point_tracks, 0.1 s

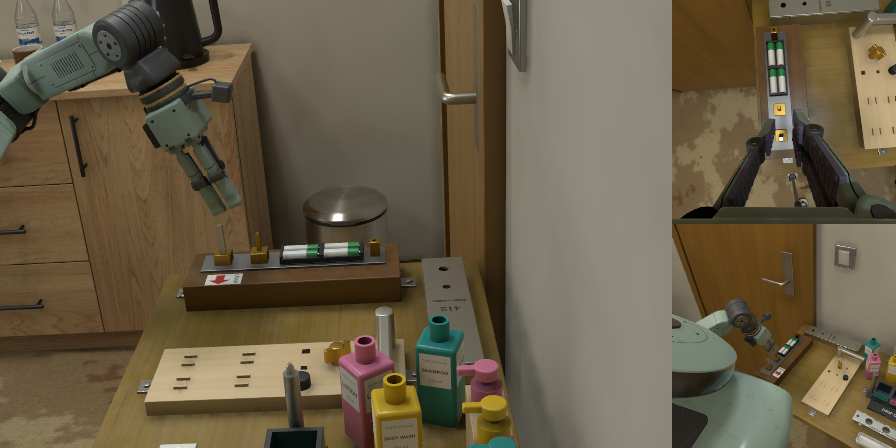R -153 -41 1231, 46 83 32, -12 42 -90, 22. Base. Camera 610, -8 -91 -41
0: (178.6, 117.5, 1.193)
1: (227.5, 187.1, 1.250)
2: (220.4, 198.8, 1.212)
base: (0.000, 0.000, 0.000)

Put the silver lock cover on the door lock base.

0: (211.7, 110.4, 1.180)
1: (264.5, 179.0, 1.246)
2: (240.1, 202.1, 1.176)
